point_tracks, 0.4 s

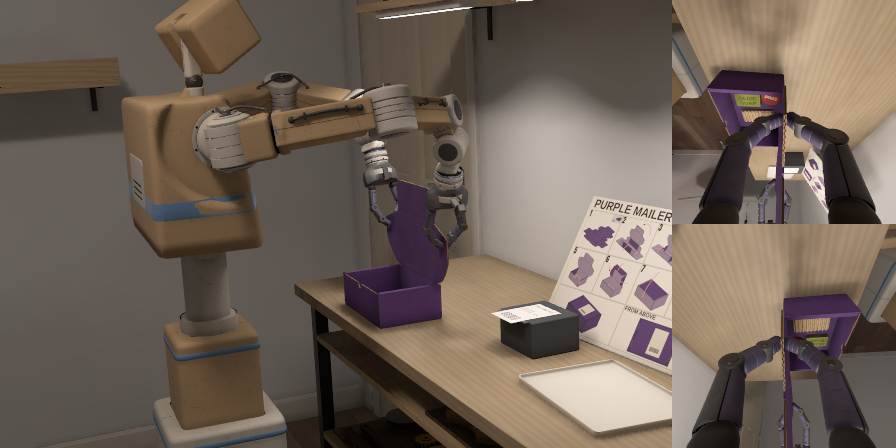R 234 42 1965, -1 86 51, -98 10 -19, 0, tips 0 -8 145, 0 6 146. L 135 -7 2242, 21 97 -12, 89 -14 42, 0, tips 0 8 145, 0 -6 146. Base. Camera 1458, -6 -98 -19
0: (446.1, 193.8, 1.904)
1: (446.3, 241.5, 1.967)
2: (437.6, 242.5, 1.963)
3: (0.000, -0.008, 0.145)
4: (0.000, 0.006, 0.146)
10: (378.8, 173.7, 2.257)
11: (392.8, 219.5, 2.247)
12: (385.8, 220.6, 2.238)
13: (0.000, 0.008, 0.145)
14: (0.000, -0.006, 0.146)
base: (0.000, 0.000, 0.000)

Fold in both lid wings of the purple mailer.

0: (427.5, 194.7, 1.904)
1: (436.4, 242.4, 1.962)
2: (427.3, 242.4, 1.967)
3: (0.000, 0.003, 0.140)
4: (0.000, -0.012, 0.137)
10: (366.4, 175.7, 2.233)
11: (384.8, 220.5, 2.236)
12: (380.1, 222.0, 2.221)
13: (0.000, -0.003, 0.140)
14: (0.000, 0.013, 0.136)
